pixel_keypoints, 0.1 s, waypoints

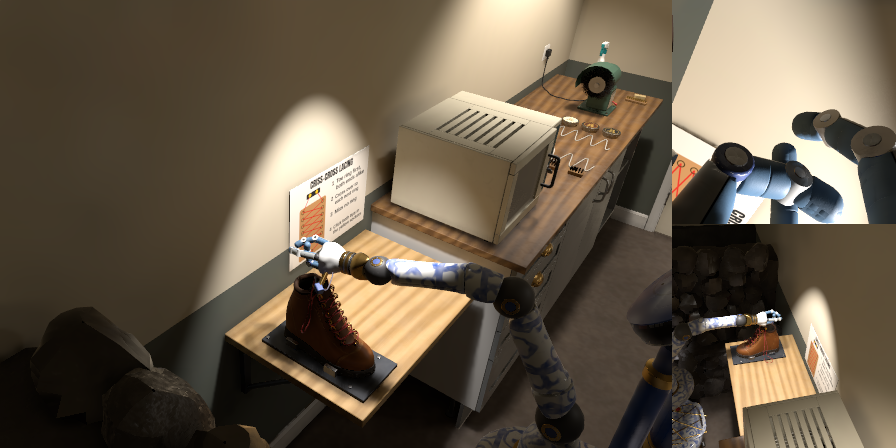R -105 71 1606, -85 -18 50, -9 -88 -47, 22, tips 0 26 103, 13 8 147, -13 8 147. Base. Camera 2038, 5 -84 -54

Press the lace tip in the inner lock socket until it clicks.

R497547497459539495458524497t500499501i500500500m500500500 B500500500
